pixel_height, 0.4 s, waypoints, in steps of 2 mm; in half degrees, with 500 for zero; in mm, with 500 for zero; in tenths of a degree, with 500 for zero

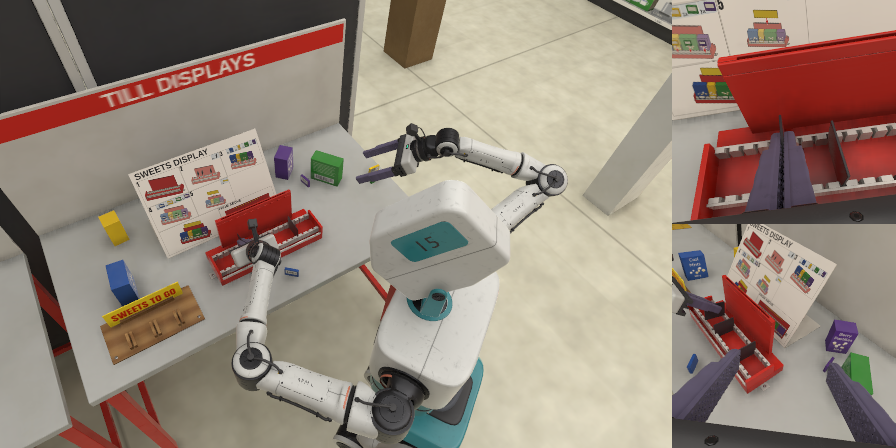R 133 948 962, -80 57 18, 22 0 97, 100. L -238 1166 821, -40 67 63, 84 0 54, 2. Base. Camera 2108, 4 79 61, 100 -5 0

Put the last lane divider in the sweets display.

L241243467502500502498
